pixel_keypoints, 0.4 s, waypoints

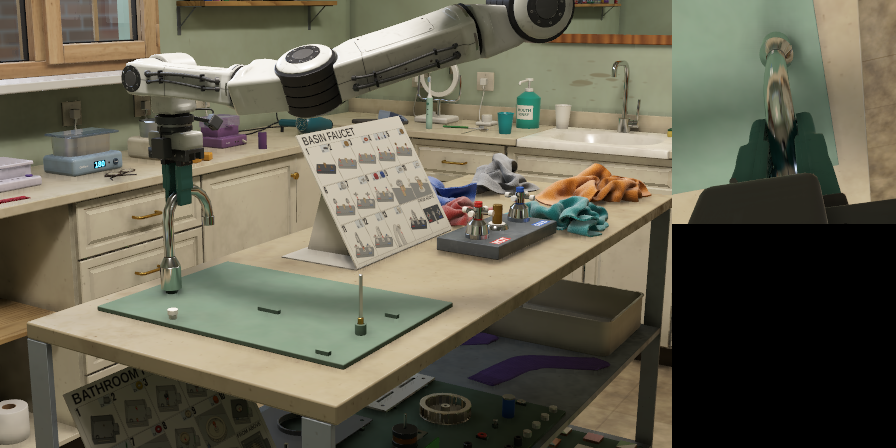R -289 -49 1752, 1 98 22, -81 -12 58, 20. Base. Camera 529, 0 -97 -23

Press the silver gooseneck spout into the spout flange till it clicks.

R339329495347428498336425494 B500500500
